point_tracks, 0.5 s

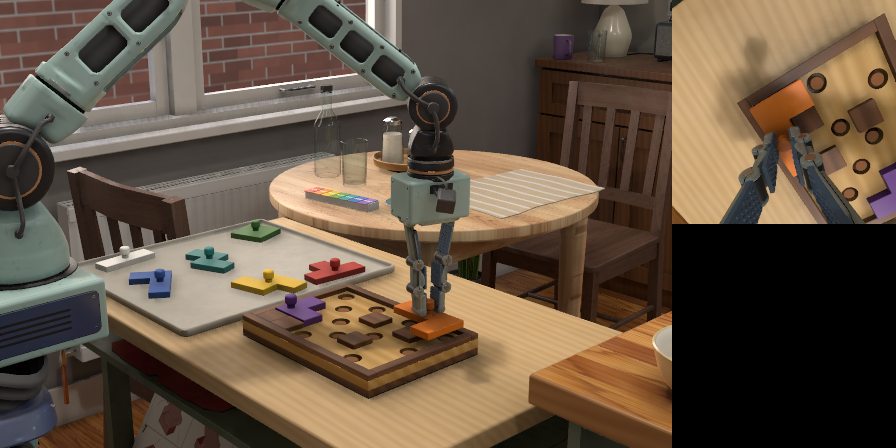R 131 106 1401, 1 96 29, -91 13 -40, 16. Base. Camera 578, -1 -96 -29
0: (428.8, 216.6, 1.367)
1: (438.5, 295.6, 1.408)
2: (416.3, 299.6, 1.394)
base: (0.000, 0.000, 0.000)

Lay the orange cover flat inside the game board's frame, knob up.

0: (428.7, 227.4, 1.371)
1: (437.1, 306.0, 1.412)
2: (417.8, 309.7, 1.399)
